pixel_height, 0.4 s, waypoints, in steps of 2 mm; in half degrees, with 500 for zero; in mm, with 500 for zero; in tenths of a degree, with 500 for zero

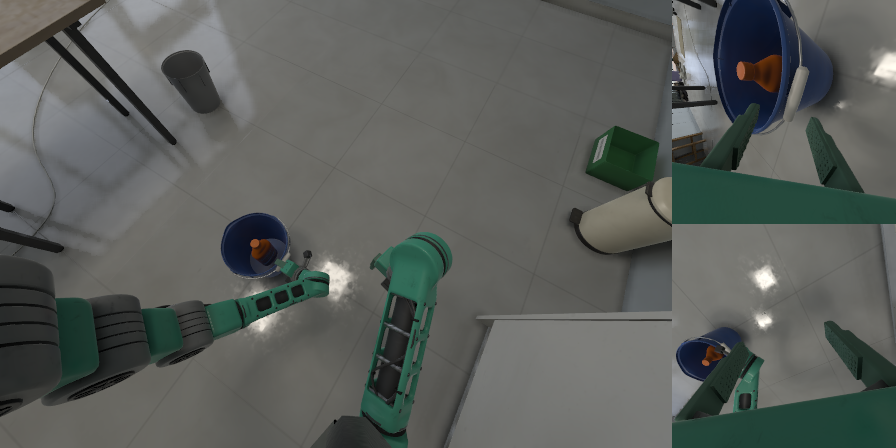R 140 642 91, 0 100 0, 69 0 -73, 104. L -207 965 194, -60 70 38, 60 71 -38, 62. Base. Camera 1247, 0 93 36, 100 0 0

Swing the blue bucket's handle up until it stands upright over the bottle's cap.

R389280302 L277259122500499499500 B500500500
